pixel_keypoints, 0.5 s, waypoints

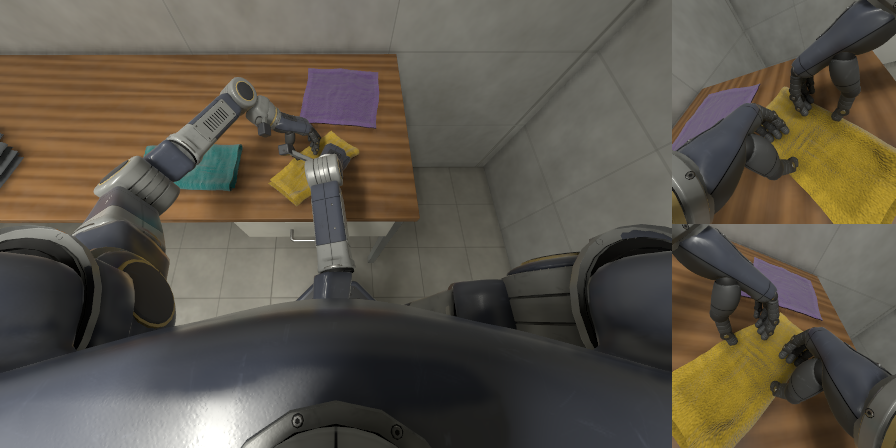R -35 -165 713, -20 22 95, 39 -88 28, 39, tips 14 20 124, 21 73 126, 4 74 125, -13 75 121, -28 77 109. L -94 -221 736, 14 54 83, -92 38 -10, 40, tips 15 -20 124, 21 -75 126, 4 -74 126, -12 -75 121, -27 -77 109. Base. Head 0 69. Camera 1444, 0 -36 -93

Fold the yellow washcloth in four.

R495389513485429513491409509t500500500i500500500m500500500r500500500l500500500 L458345512462400511477391510t500500500i500500500m500500500r500500500l500500500 B500500500 E500499
